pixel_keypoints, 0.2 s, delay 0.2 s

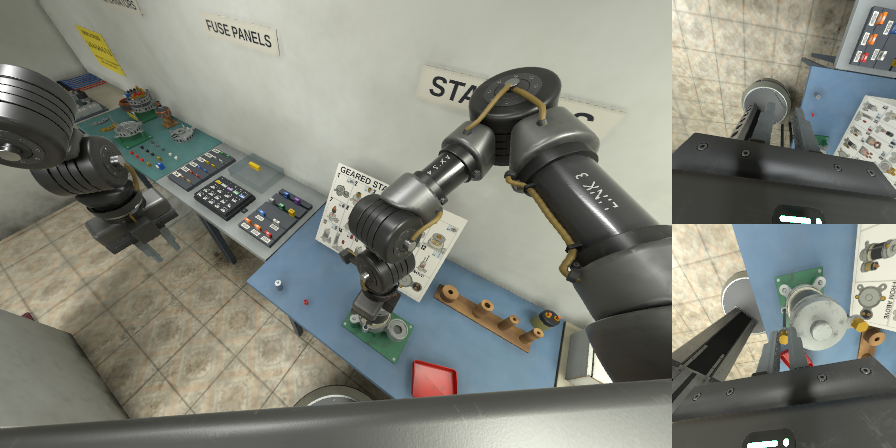R 79 195 574, -1 63 78, 56 -64 52, 12. L -342 52 503, 0 62 78, 65 -59 47, 26. Base. Camera 781, 0 -63 -78

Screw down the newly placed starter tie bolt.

R540591500531630505536619494 L290477500 B500500500
